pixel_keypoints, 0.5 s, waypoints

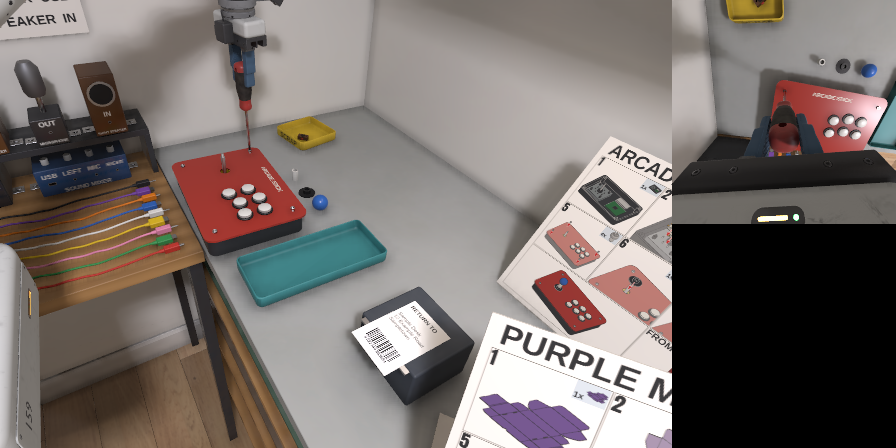R -192 -305 872, -6 77 64, 69 49 -53, 31. Base. Camera 554, 6 -77 -63

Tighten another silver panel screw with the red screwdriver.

R404189500415277502403287498 B499500500
